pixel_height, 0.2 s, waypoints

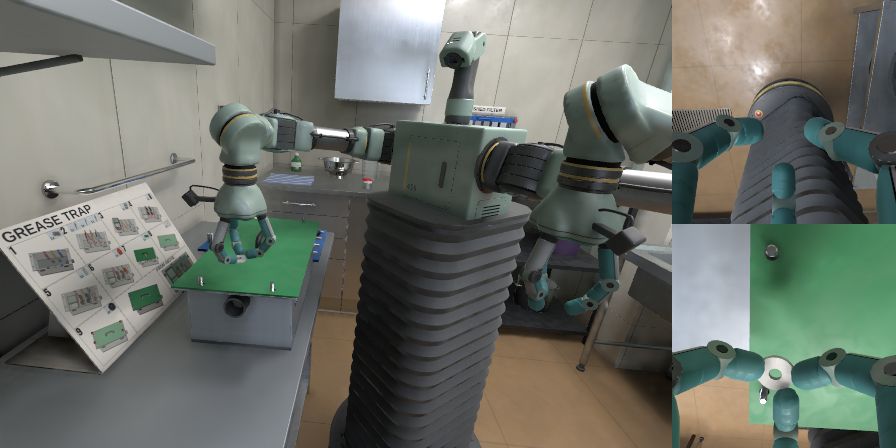R -164 284 598, -1 100 0, 46 0 89, 18, tips 0 -23 133, 11 8 131, -12 8 131. L 303 218 398, 0 100 0, -92 0 -40, 34, tips 0 25 147, 21 -13 146, -22 -13 147. Base. Camera 492, 2 32 95, 100 -7 0

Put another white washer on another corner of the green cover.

R241257209500499499486t500503498i498497498m502497498 L551296274500500500501t500501500i500500500m499500500 B525547445
